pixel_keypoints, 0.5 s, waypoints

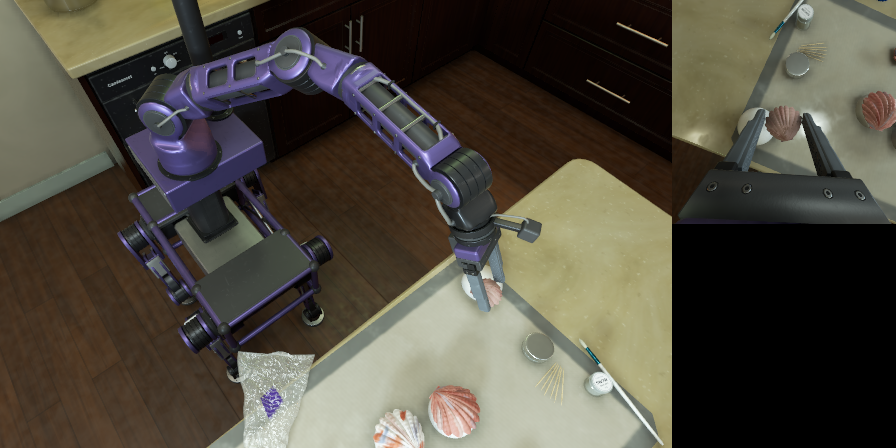R 266 113 742, 38 72 57, -56 68 -48, 54. Camera 1666, -2 -58 -81

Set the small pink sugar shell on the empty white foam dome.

R642498537662551531647594536
